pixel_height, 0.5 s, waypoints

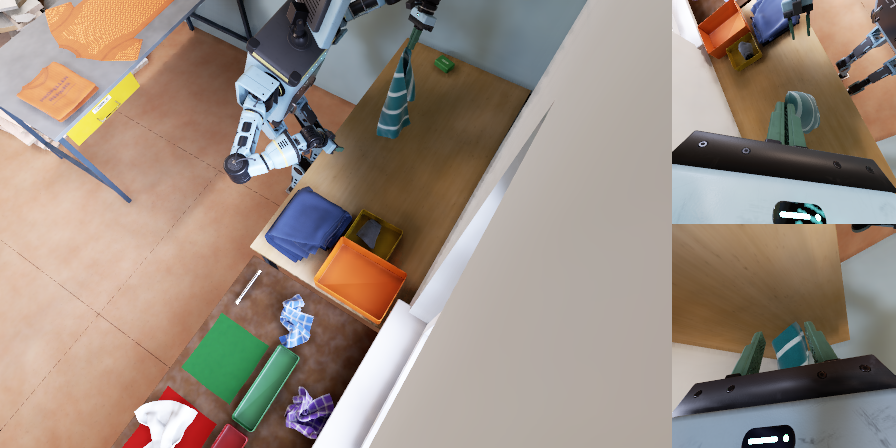R -43 1530 1031, 48 80 36, -60 0 80, 55. L 249 1175 1229, -34 82 -46, -32 35 88, 2. Base. Camera 1725, -3 92 39, 100 3 0

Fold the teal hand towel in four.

R336143195 L410045550500500500498
